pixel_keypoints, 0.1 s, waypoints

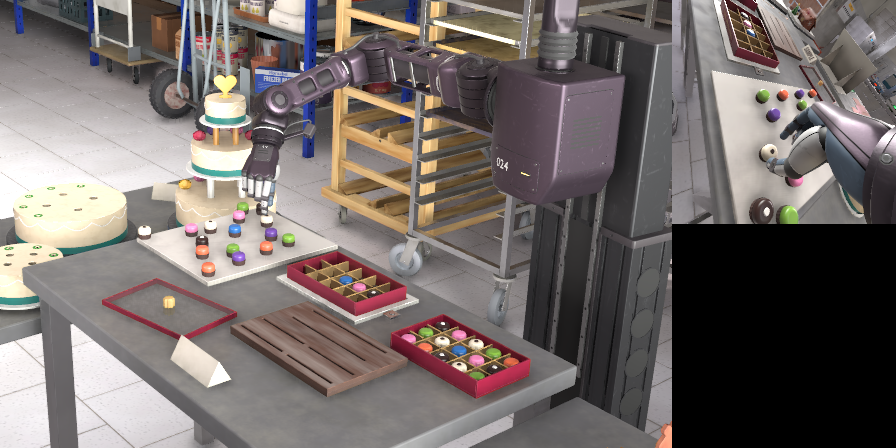R -134 -36 2176, -3 93 37, -17 36 -92, 19, tips 13 17 104, 13 61 105, 6 36 62, -8 34 55, -18 33 50. Base. Camera 828, 3 -93 -37

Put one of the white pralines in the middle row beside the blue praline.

R431391502433473503427485500t500501500i501499500m500500499r500500500l500500500 B500500500
